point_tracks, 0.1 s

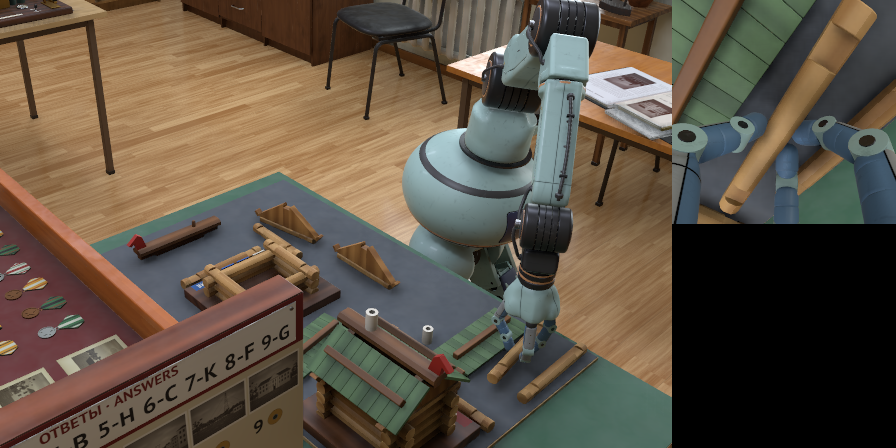R 325 220 1414, -2 85 53, 78 34 -52, 18, tips 0 -23 146, 11 9 144, -11 9 144. Base. Camera 965, 2 -85 -53
0: (531.9, 293.6, 1.350)
1: (511.7, 344.3, 1.423)
2: (531.3, 353.5, 1.404)
3: (0.000, -0.023, 0.146)
4: (0.011, 0.009, 0.144)
5: (-0.011, 0.009, 0.144)
base: (0.000, 0.000, 0.000)

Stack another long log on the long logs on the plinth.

0: (516.2, 269.3, 1.336)
1: (500.6, 323.5, 1.405)
2: (512.1, 328.9, 1.393)
3: (0.000, -0.014, 0.142)
4: (0.007, 0.004, 0.141)
5: (-0.006, 0.003, 0.141)
